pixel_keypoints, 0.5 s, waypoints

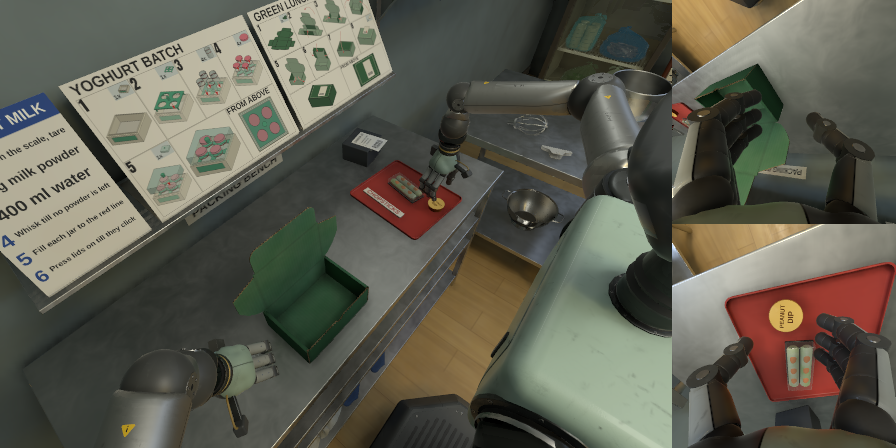R 332 -119 1141, 4 65 76, -81 46 -36, 73, tips 0 -46 145, 23 44 147, 0 44 147, -23 44 146. L -167 277 680, 12 33 94, -93 38 -1, 52, tips 0 36 145, 23 -34 147, 0 -34 147, -23 -34 147. Base. Camera 886, -4 -65 -76

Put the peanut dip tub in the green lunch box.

R606425539610456536587476536t500500500i500501500m500500500r500500500 L386720500394726500431703500t500500500i500500500m500500500r500500500
